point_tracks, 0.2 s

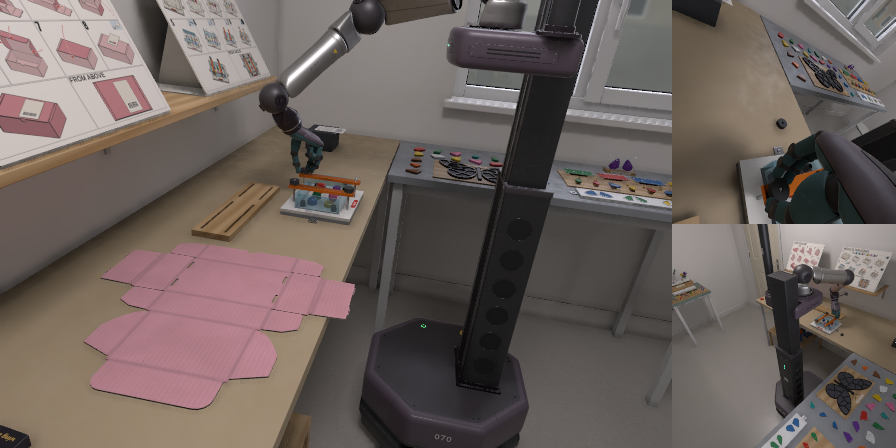R -90 -164 1364, -7 90 42, 81 -19 55, 21, tips 17 27 125, 25 62 125, 7 64 126, -10 43 56, -22 42 51. Base. Camera 1294, 7 -91 -42
0: (305.7, 125.9, 1.314)
1: (298.0, 167.7, 1.353)
2: (309.9, 165.9, 1.376)
3: (0.017, 0.027, 0.125)
4: (0.025, 0.062, 0.125)
5: (0.007, 0.064, 0.126)
6: (-0.010, 0.043, 0.056)
7: (-0.022, 0.042, 0.051)
base: (0.000, 0.000, 0.000)

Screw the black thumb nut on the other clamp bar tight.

0: (306.0, 126.3, 1.313)
1: (297.6, 168.8, 1.345)
2: (310.2, 165.6, 1.381)
3: (0.016, 0.021, 0.124)
4: (0.025, 0.069, 0.125)
5: (0.007, 0.071, 0.125)
6: (-0.010, 0.042, 0.057)
7: (-0.022, 0.042, 0.052)
